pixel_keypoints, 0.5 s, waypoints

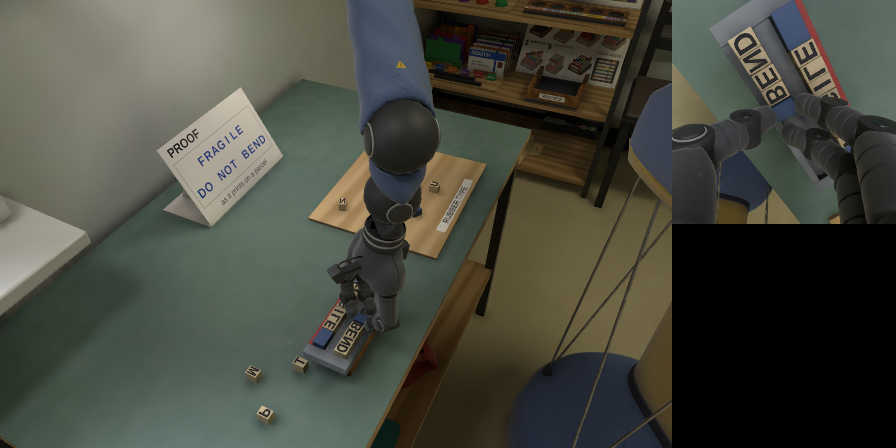R 50 149 906, -9 71 70, -46 -65 60, 9, tips 0 -18 176, 15 19 178, -15 8 175. Camera 797, -4 -75 -66

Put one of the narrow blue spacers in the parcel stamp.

R539561500534644499524621502t500498500i500502500m500502500
